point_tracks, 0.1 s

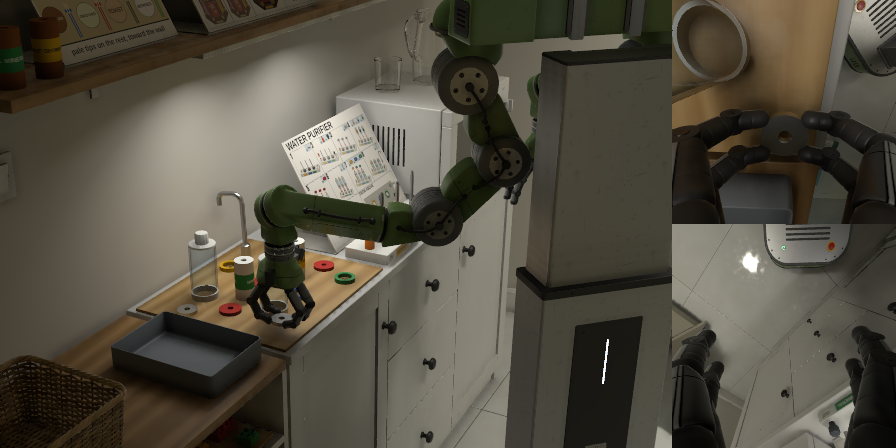R 478 -71 2233, 1 93 38, -96 11 -25, 126, tips 18 -74 147, 18 74 147, -18 74 147, -18 -74 147. L -111 201 1939, 0 92 38, 89 17 -43, 27, tips 19 22 130, 18 -21 130, -18 -20 130, -18 21 131. Base. Camera 1749, -1 -93 -38
0: (542.6, 143.6, 2.188)
1: (566.9, 189.5, 2.251)
2: (510.2, 195.7, 2.215)
3: (0.018, -0.074, 0.147)
4: (0.018, 0.074, 0.147)
5: (-0.018, 0.074, 0.147)
6: (-0.018, -0.074, 0.147)
10: (279.1, 268.1, 1.893)
11: (290.4, 324.1, 1.929)
12: (270.7, 319.1, 1.949)
13: (0.019, 0.022, 0.130)
14: (0.018, -0.021, 0.130)
15: (-0.018, -0.020, 0.130)
16: (-0.018, 0.021, 0.131)
base: (0.000, 0.000, 0.000)

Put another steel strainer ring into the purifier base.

0: (542.6, 143.6, 2.188)
1: (566.8, 189.5, 2.251)
2: (510.2, 195.6, 2.215)
10: (277.5, 263.8, 1.890)
11: (285.8, 319.1, 1.929)
12: (272.3, 315.7, 1.943)
13: (0.018, 0.015, 0.127)
14: (0.018, -0.008, 0.125)
15: (-0.018, -0.008, 0.125)
16: (-0.018, 0.008, 0.125)
